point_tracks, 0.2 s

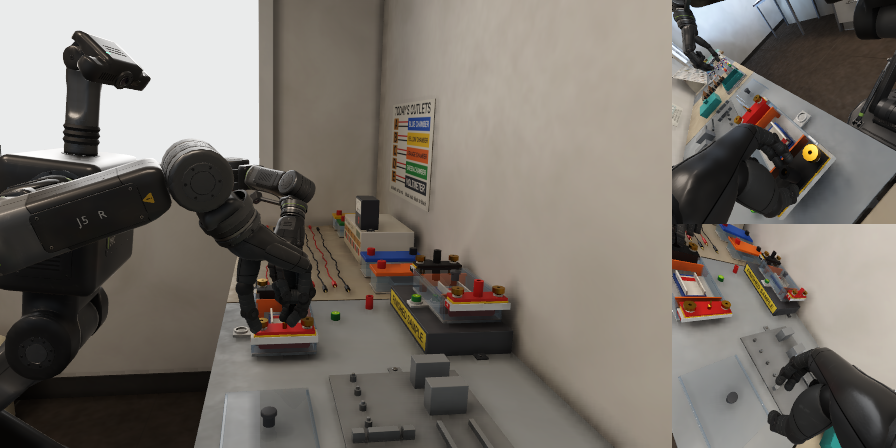R -83 124 655, -3 98 19, 80 -10 60, 33, tips 15 22 124, 24 70 125, 7 71 125, -10 40 66, -21 39 59. L -130 119 1180, -2 98 19, 13 -19 97, 27, tips 15 -26 124, 24 -68 125, 6 -68 125, -10 -40 61, -22 -41 55. Base. Camera 442, 3 -98 -19
0: (272.0, 228.2, 0.632)
1: (253.8, 321.8, 0.639)
2: (289.1, 313.4, 0.671)
3: (0.015, 0.022, 0.124)
4: (0.024, 0.070, 0.125)
5: (0.007, 0.071, 0.125)
6: (-0.010, 0.040, 0.066)
7: (-0.021, 0.039, 0.059)
10: (280.2, 223.7, 1.157)
11: (282.4, 270.6, 1.203)
12: (277.6, 276.3, 1.157)
13: (0.015, -0.026, 0.124)
14: (0.024, -0.068, 0.125)
15: (0.006, -0.068, 0.125)
16: (-0.010, -0.040, 0.061)
17: (-0.022, -0.041, 0.055)
base: (0.000, 0.000, 0.000)

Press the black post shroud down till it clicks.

6: (-0.010, 0.040, 0.065)
7: (-0.022, 0.039, 0.059)
10: (279.9, 217.5, 1.151)
11: (282.0, 264.8, 1.197)
12: (277.4, 270.3, 1.151)
13: (0.015, -0.025, 0.124)
14: (0.023, -0.068, 0.125)
15: (0.007, -0.069, 0.125)
16: (-0.010, -0.040, 0.065)
17: (-0.021, -0.039, 0.058)
